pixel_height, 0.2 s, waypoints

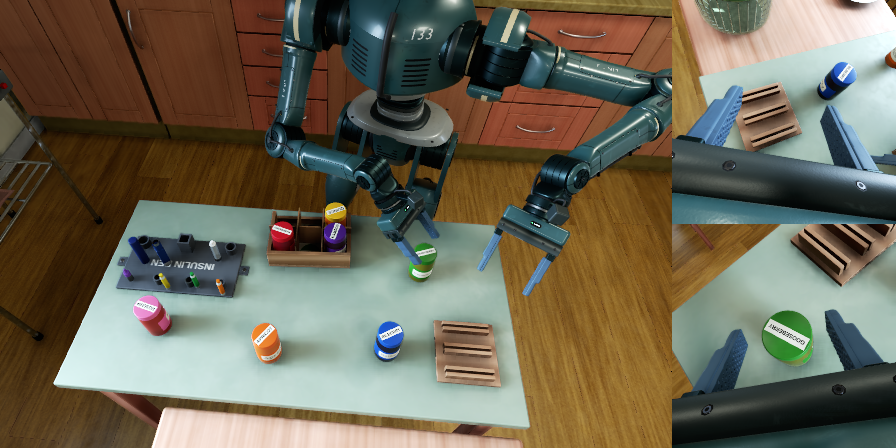R 208 795 539, 59 69 -41, -57 0 -82, 76. L 317 679 394, -44 64 -62, -82 0 58, 76. Base. Camera 909, 1 80 60, 100 -1 0

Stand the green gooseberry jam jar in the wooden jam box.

R423250094 L504276230 B500500500
